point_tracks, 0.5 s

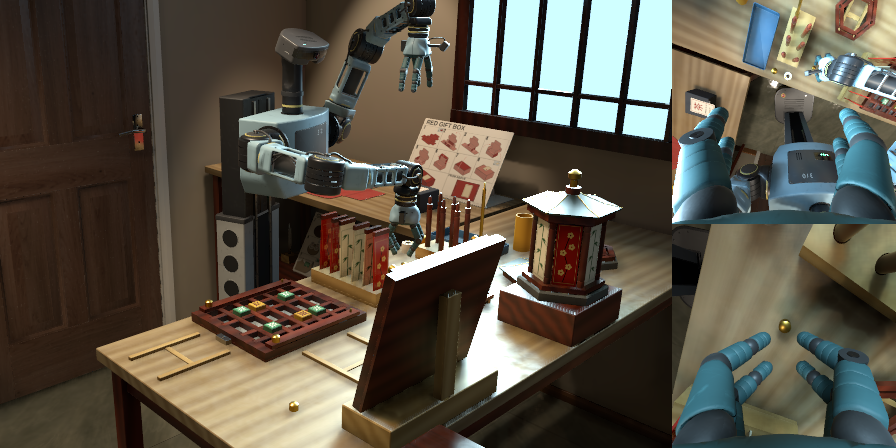R 191 71 2101, -2 95 31, 96 10 -26, 26, tips 19 -21 131, 19 21 131, -19 22 131, -19 -21 131. L 230 -400 2126, -2 95 31, -44 27 -86, 112, tips 19 66 131, 19 -66 131, -19 -66 131, -19 66 131. Base. Camera 765, 2 -95 -30
0: (404.4, 207.6, 2.064)
1: (394.4, 247.1, 2.107)
2: (410.5, 249.0, 2.095)
3: (0.019, -0.021, 0.131)
4: (0.019, 0.021, 0.131)
5: (-0.019, 0.022, 0.131)
6: (-0.019, -0.021, 0.131)
10: (417.0, 41.0, 2.089)
11: (406.6, 86.3, 2.070)
12: (422.7, 81.5, 2.182)
13: (0.019, 0.066, 0.131)
14: (0.019, -0.066, 0.131)
15: (-0.019, -0.066, 0.131)
16: (-0.019, 0.066, 0.131)
base: (0.000, 0.000, 0.000)

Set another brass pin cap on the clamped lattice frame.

0: (404.1, 212.7, 2.066)
1: (394.2, 252.1, 2.109)
2: (410.1, 254.0, 2.097)
10: (417.1, 41.0, 2.089)
11: (406.6, 86.3, 2.070)
12: (422.8, 81.5, 2.182)
